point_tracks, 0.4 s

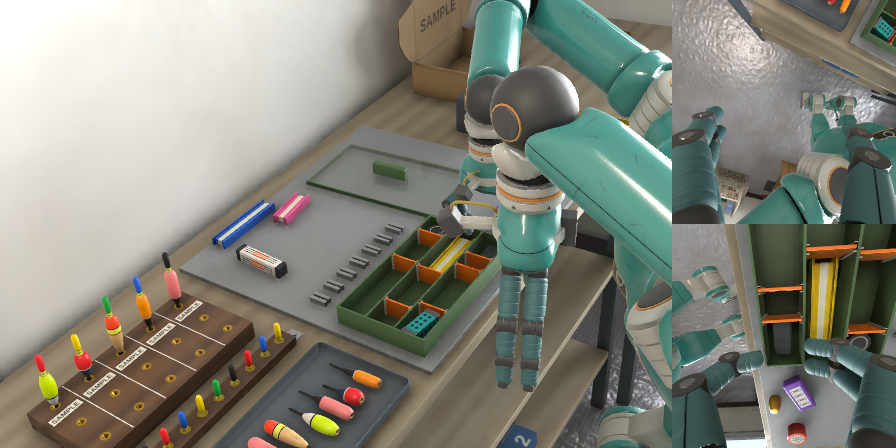R 238 17 1327, 8 83 56, -81 -27 52, 40, tips 0 -29 129, 12 28 130, -12 28 131. L 187 97 837, 9 82 56, 28 -56 78, 126, tips 0 75 145, 12 -74 147, -12 -74 147. Base. Camera 1626, -9 -82 -56
0: (487.9, 168.4, 1.260)
1: (504.0, 239.5, 1.312)
2: (469.7, 228.9, 1.343)
3: (0.000, -0.029, 0.129)
4: (0.012, 0.028, 0.130)
5: (-0.012, 0.028, 0.131)
10: (528.2, 220.8, 0.769)
11: (531.0, 275.3, 0.894)
12: (515.8, 372.2, 0.780)
13: (0.000, 0.075, 0.145)
14: (0.012, -0.074, 0.147)
15: (-0.012, -0.074, 0.147)
base: (0.000, 0.000, 0.000)

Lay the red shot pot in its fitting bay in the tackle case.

0: (487.3, 163.0, 1.255)
1: (504.9, 235.0, 1.305)
2: (467.9, 223.7, 1.339)
3: (0.000, -0.031, 0.129)
4: (0.012, 0.030, 0.130)
5: (-0.012, 0.031, 0.130)
10: (527.9, 220.5, 0.769)
11: (530.7, 275.0, 0.894)
12: (515.5, 371.9, 0.780)
